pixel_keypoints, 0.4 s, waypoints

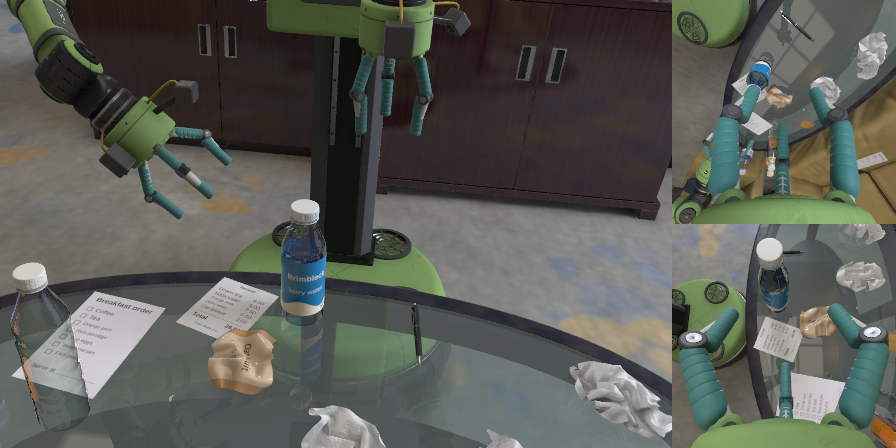R -175 -44 891, 70 64 32, 29 15 -95, 102. L 64 -129 808, -4 84 54, 86 30 -41, 65. Camera 666, 5 -84 -54

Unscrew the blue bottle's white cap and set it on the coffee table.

R326483619412495576392557597 L480274582498419570458388581
